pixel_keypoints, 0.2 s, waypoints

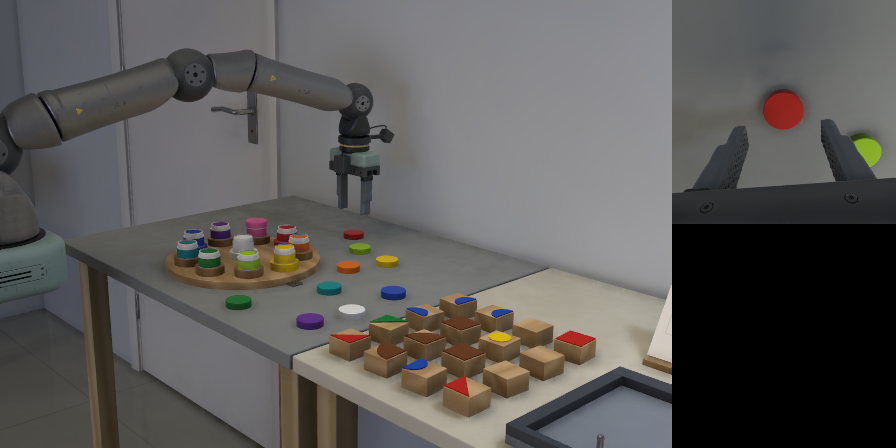R 39 -39 1869, 0 97 26, 65 20 -73, 61. Camera 522, 0 -97 -26

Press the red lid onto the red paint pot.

R517388500504465500530476500
